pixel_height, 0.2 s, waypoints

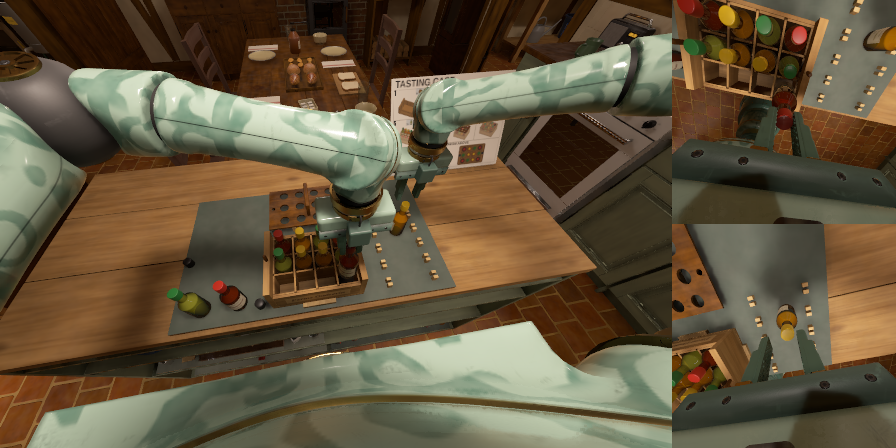R 173 403 374, 0 100 0, 99 0 16, 34. L 26 364 204, 0 100 -1, 99 0 16, 20. Base. Camera 572, 0 82 57, 100 0 0

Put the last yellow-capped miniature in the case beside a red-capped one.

R407196157499501501500 L349246205500500500480 B500500500
